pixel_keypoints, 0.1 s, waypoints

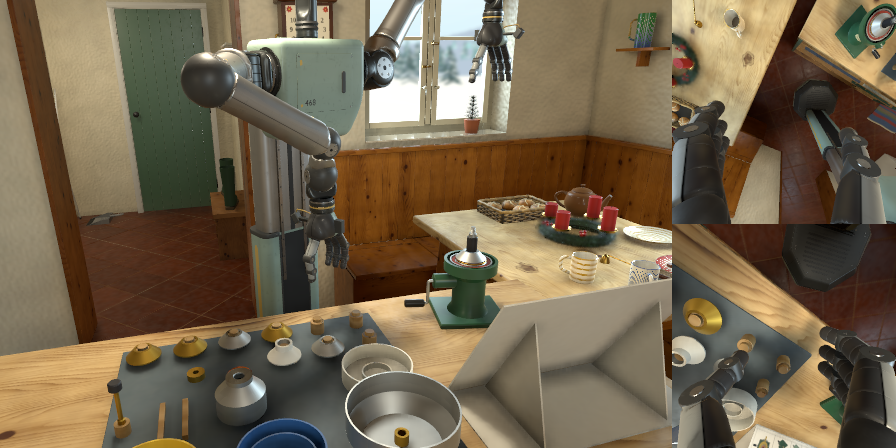R -28 108 1179, 3 95 32, 55 -28 79, 82, tips 0 -51 145, 23 48 147, 0 49 147, -23 48 147. L 449 -435 1420, 1 95 31, -77 21 -60, 126, tips 0 76 145, 23 -74 147, 0 -74 147, -23 -74 147. Base. Camera 607, -2 -95 -31

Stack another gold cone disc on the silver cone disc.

R462521461452603463477582461t500500500i500500500m500501500r500500500 L653214500635280500664278500 B500500500
